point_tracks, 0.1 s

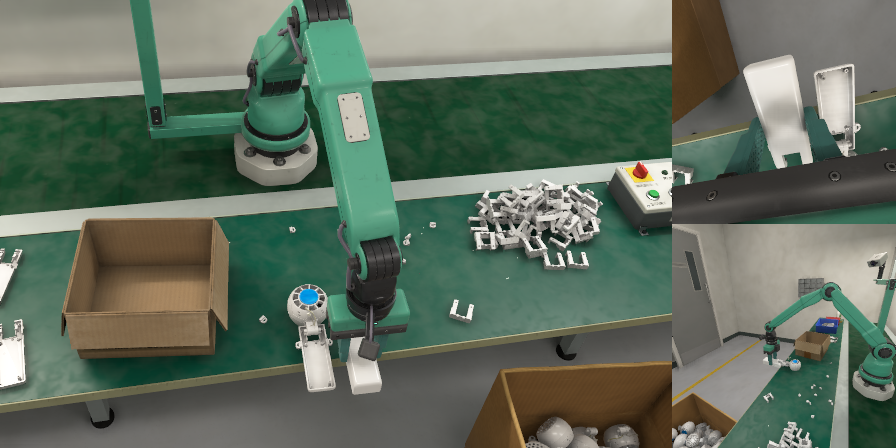R 38 195 1045, -7 68 73, -98 8 -17, 42. Camera 952, 7 -68 -73
0: (368.1, 303.2, 0.958)
1: (379.0, 347.6, 1.050)
2: (339.7, 352.0, 1.039)

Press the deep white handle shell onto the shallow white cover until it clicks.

0: (366.7, 303.2, 0.957)
1: (374.6, 348.0, 1.049)
2: (341.6, 351.6, 1.040)
